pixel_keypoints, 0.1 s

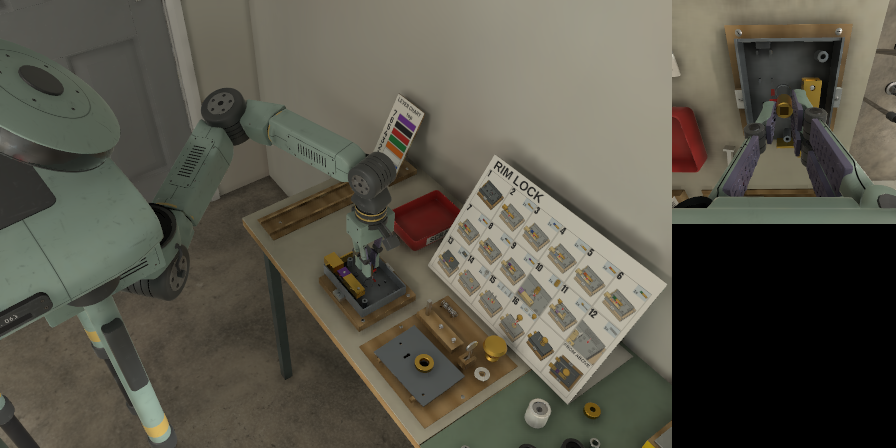R 70 82 1333, 1 70 71, -84 39 -37, 16. Base. Camera 1106, -1 -70 -72

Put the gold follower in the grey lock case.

R533498502538552501527561503 B500500500
